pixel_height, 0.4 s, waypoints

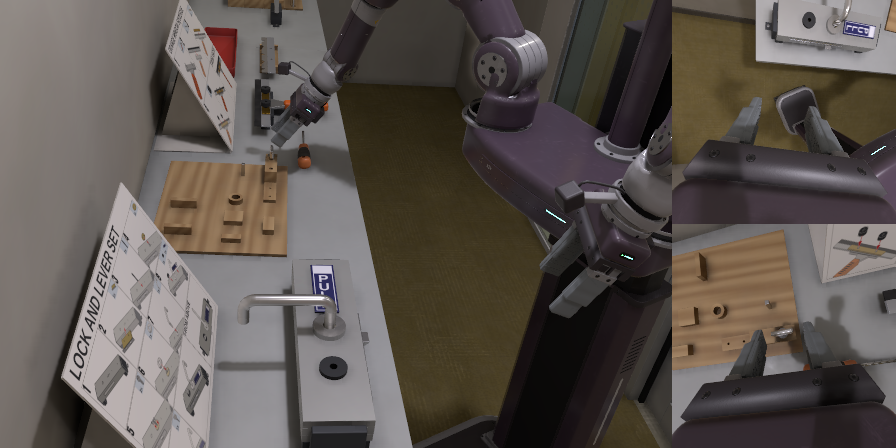R -69 772 1494, -58 82 -3, -6 0 100, 52. L 322 533 686, -33 93 14, 3 -14 99, 60. Base. Camera 879, 5 56 83, 100 -8 0

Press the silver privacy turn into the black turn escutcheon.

R271149068500499501500 B500500500
